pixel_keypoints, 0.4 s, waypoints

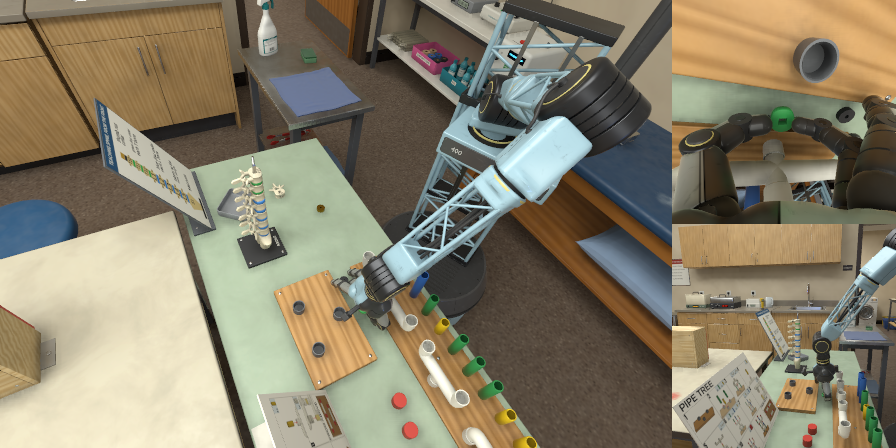R 83 239 987, -9 44 89, -59 -75 31, 23, tips 0 -27 158, 30 107 170, 0 20 161, -30 104 171. Base. Camera 934, 8 -62 -78

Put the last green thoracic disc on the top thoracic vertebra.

R528580459524604466517593460t500503499i500493504m500494498r500497502 B500500500
